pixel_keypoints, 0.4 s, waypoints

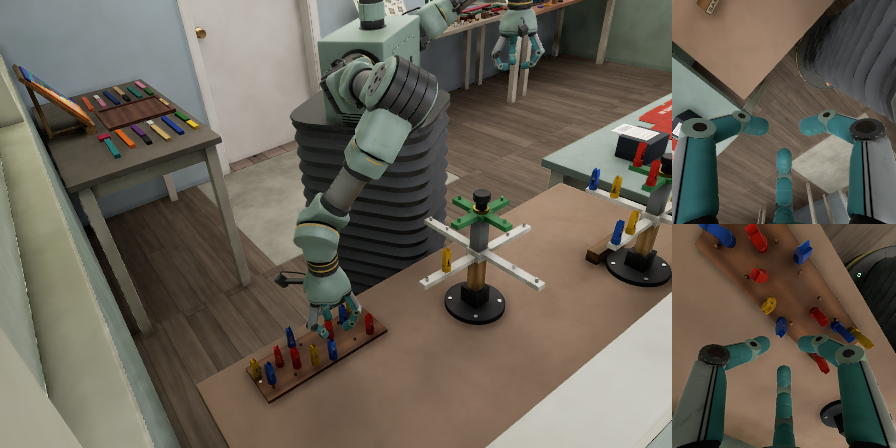R -7 207 1003, 11 83 55, 62 -49 61, 38, tips 0 -27 146, 23 13 147, -24 13 147. L 475 -417 1292, 10 83 55, -94 27 -23, 38, tips 0 27 132, 23 -13 132, -23 -13 132. Base. Camera 829, -10 -83 -55

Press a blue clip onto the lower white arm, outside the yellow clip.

R485590505484667507499644503t500501499i500500500m500500500 L680195500667269501684264500t500501500i501501500m500500500 B500500500
